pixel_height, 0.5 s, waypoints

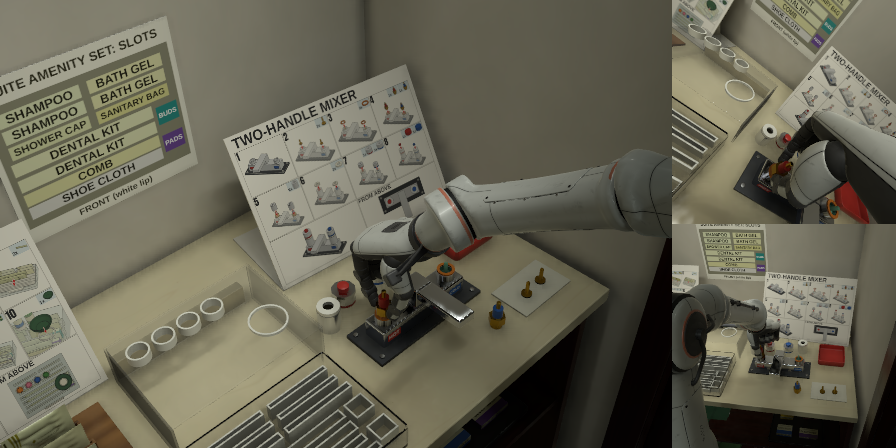R 31 880 846, 1 100 0, -65 1 76, 9, tips 22 45 176, 23 86 177, 10 64 89, -14 60 80, -31 59 72. Base. Camera 964, -4 64 77, 100 6 0

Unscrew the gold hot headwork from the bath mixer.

R383302084499463501491t502519494i503482494m500500500r500500500l501500500
